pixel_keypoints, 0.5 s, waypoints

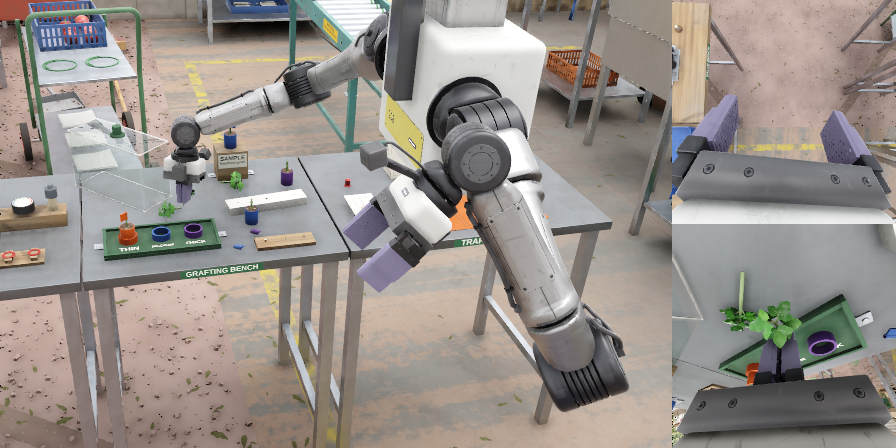R -394 -70 1950, -9 93 34, 98 15 -14, 2. L 37 36 912, -72 66 21, -15 -45 88, 94. Camera 1020, 5 -86 -51

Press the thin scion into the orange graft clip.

R325398450321458464333457471 L603444500521511500539578500
